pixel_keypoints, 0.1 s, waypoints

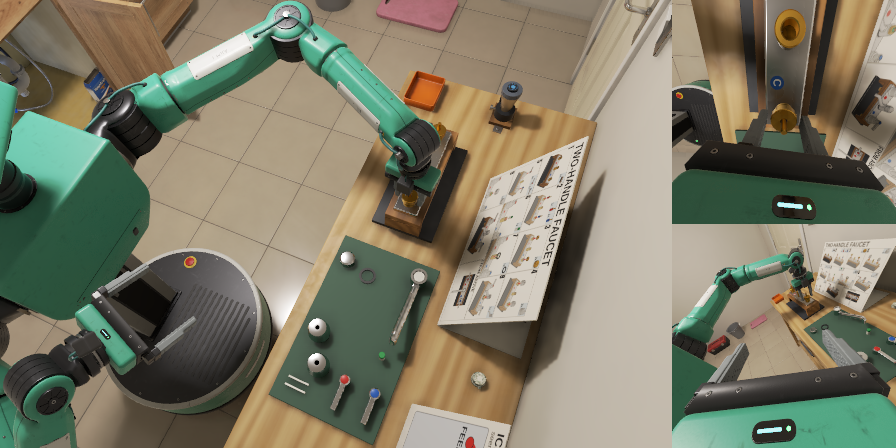R -281 121 809, 63 -51 59, 70 70 -15, 110. L 172 -67 1150, 8 44 89, 85 44 -29, 47. Base. Camera 1937, -7 -44 -90

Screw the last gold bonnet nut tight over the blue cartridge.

R263678500304566500355650500 L576413500586462502559449498 B499499500
